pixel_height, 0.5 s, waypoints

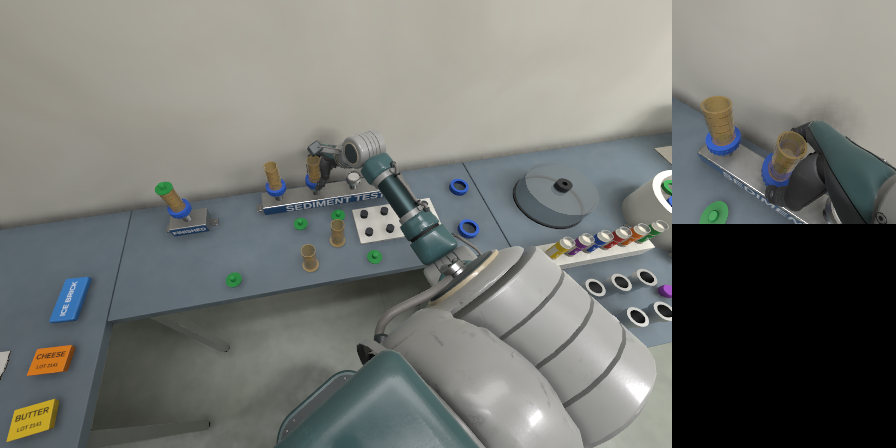R -59 610 540, -37 92 -10, -31 -2 95, 46, tips 16 11 124, 24 73 125, 7 73 125, -10 43 56, -22 42 51. Base. Head -38 58. Camera 710, 0 85 53, 100 0 0

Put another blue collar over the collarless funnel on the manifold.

R313175103501461500485t501520498i499491498m500490497r500499500l500500500 B500500500
